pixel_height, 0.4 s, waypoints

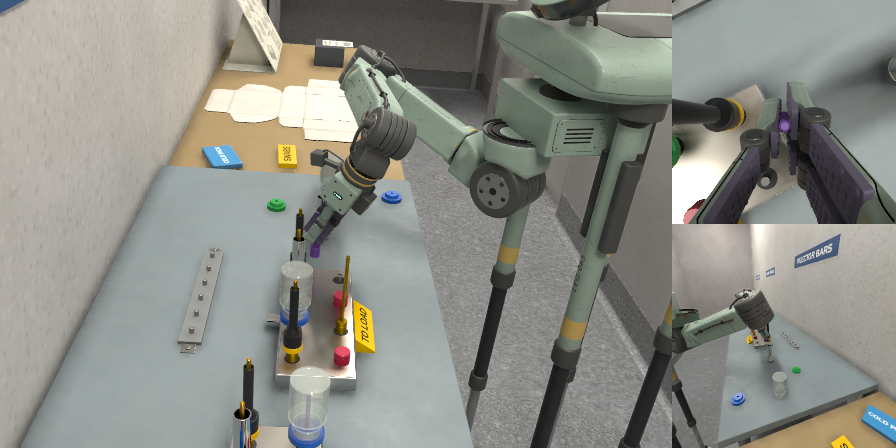R 9 619 1117, -43 88 21, 45 0 89, 4. Base. Camera 715, 3 47 88, 100 -7 0

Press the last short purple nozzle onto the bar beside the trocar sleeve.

R338245094499497499496 B499500500
